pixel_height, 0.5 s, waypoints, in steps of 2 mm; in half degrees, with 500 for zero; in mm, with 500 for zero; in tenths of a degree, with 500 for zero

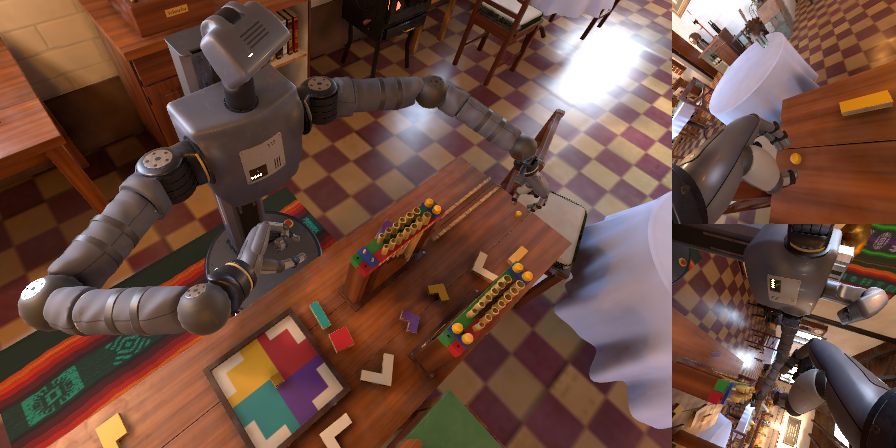R -30 610 326, 84 44 32, -34 -2 94, 14, tips 15 27 124, 15 67 125, 6 43 74, -10 40 66, -21 39 60. L 682 900 670, 0 100 0, -92 0 40, 33, tips 15 -22 124, 24 -71 126, 6 -71 126, -10 -40 66, -22 -39 59. Base. Camera 1730, 7 84 53, 100 -8 0

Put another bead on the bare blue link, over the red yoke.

R295247560500500500501t500500500i500500500m500500500r500500500l500499499 L524204410500493499500t500500500i500500500m500500500r500500500l500500500 B500500500
